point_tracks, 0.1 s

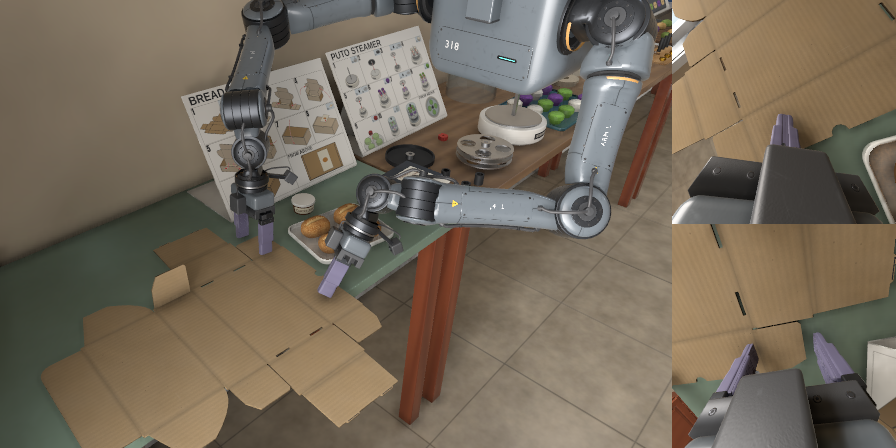R -179 33 1203, -4 89 46, -65 -38 66, 80. L -18 125 1069, -47 87 16, -12 -24 96, 0. Camera 1520, 1 -83 -56
0: (251.2, 187.7, 1.148)
1: (265.8, 247.7, 1.170)
2: (240.2, 229.5, 1.236)
10: (355.3, 233.8, 1.050)
11: (325.2, 285.8, 1.079)
12: (326.3, 289.5, 1.060)

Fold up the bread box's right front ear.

0: (254.6, 192.0, 1.148)
1: (267.8, 252.3, 1.169)
2: (243.2, 233.5, 1.236)
10: (354.6, 236.6, 1.052)
11: (324.5, 288.3, 1.082)
12: (325.5, 292.1, 1.062)
